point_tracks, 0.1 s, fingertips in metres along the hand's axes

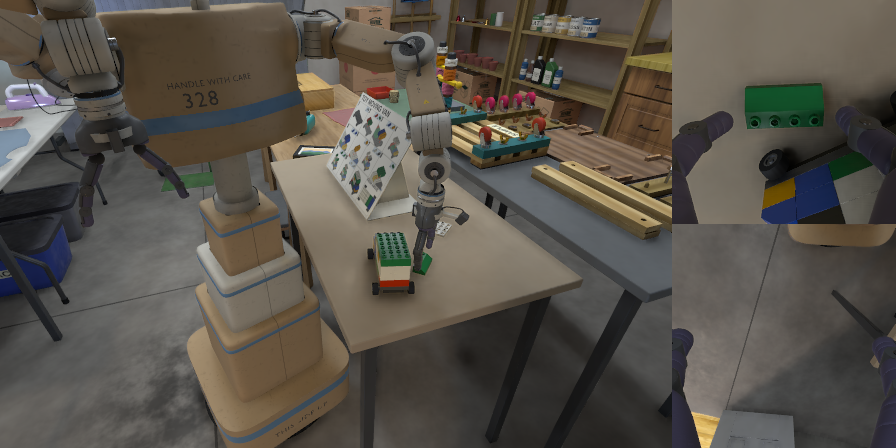R -326 -33 619, 3 84 54, 82 -33 46, 126, tips 0 -74 146, 0 74 147. L 214 72 918, 3 84 55, -47 50 -73, 74, tips 0 46 146, 0 -45 146. Base. Camera 604, -3 -84 -54
0: (110.5, 132.0, 0.554)
1: (86.1, 217.3, 0.585)
2: (181.4, 190.0, 0.653)
3 thumb: (0.000, -0.074, 0.146)
4 index: (0.000, 0.074, 0.147)
10: (427.8, 210.6, 0.852)
11: (416.8, 263.9, 0.883)
12: (428.4, 242.4, 0.952)
13 thumb: (0.000, 0.046, 0.146)
14 index: (0.000, -0.045, 0.146)
base: (0.000, 0.000, 0.000)

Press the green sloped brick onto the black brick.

0: (110.3, 132.1, 0.554)
1: (86.1, 217.4, 0.585)
2: (181.3, 190.0, 0.653)
10: (427.4, 215.7, 0.859)
11: (416.8, 267.7, 0.892)
12: (427.7, 247.3, 0.957)
13 thumb: (0.000, 0.042, 0.146)
14 index: (0.000, -0.039, 0.147)
